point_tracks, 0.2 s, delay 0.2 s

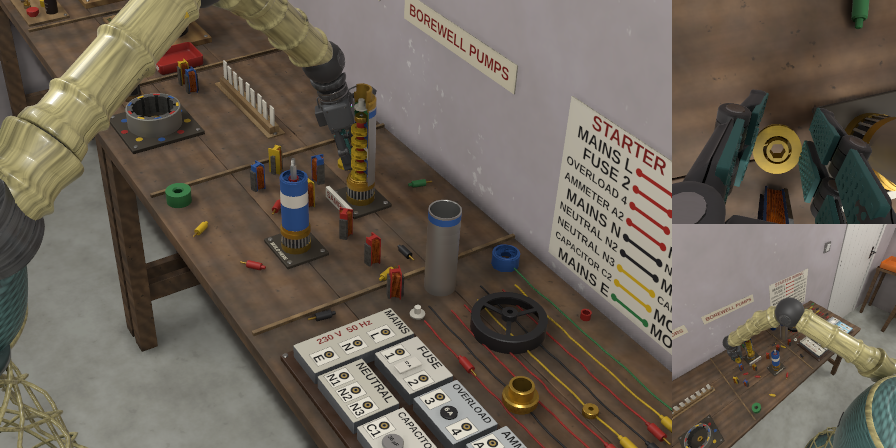R 38 -150 2208, 28 77 58, 2 60 -80, 38. Base. Camera 1248, -1 -80 -59
0: (337.3, 106.4, 2.138)
1: (352.3, 145.8, 2.231)
2: (353.3, 160.5, 2.184)
base: (0.000, 0.000, 0.000)

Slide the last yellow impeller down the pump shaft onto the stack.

0: (323.6, 75.9, 2.092)
1: (340.0, 119.3, 2.178)
2: (339.7, 131.1, 2.139)
